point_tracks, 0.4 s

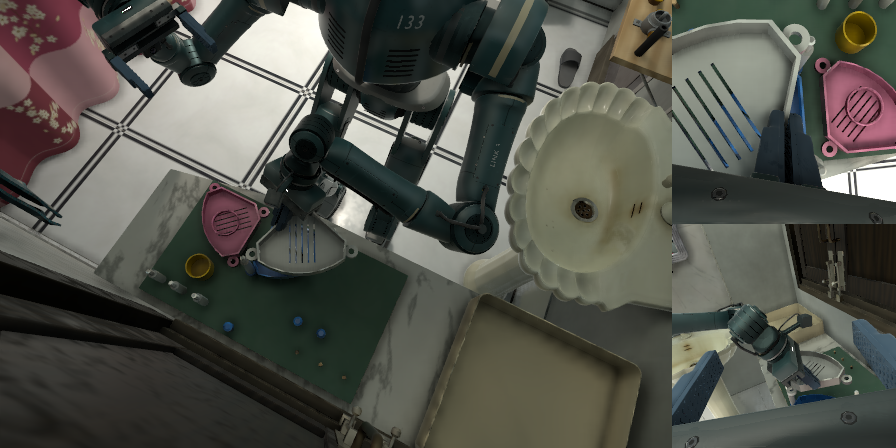R -238 -238 603, 71 69 -15, -70 66 -27, 110. L -110 -3 778, -35 63 69, -73 -64 22, 2. Base. Camera 899, 3 -35 -94
0: (126.7, 16.0, 0.621)
1: (210.8, 41.2, 0.620)
2: (141.1, 89.4, 0.585)
10: (295.6, 177.4, 0.695)
11: (274.1, 217.7, 0.781)
12: (282.3, 225.1, 0.776)
base: (0.000, 0.000, 0.000)

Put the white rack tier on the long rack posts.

0: (126.7, 16.0, 0.621)
1: (210.8, 41.1, 0.620)
2: (141.1, 89.3, 0.585)
10: (265.8, 168.8, 0.711)
11: (253.6, 214.7, 0.793)
12: (262.3, 219.1, 0.790)
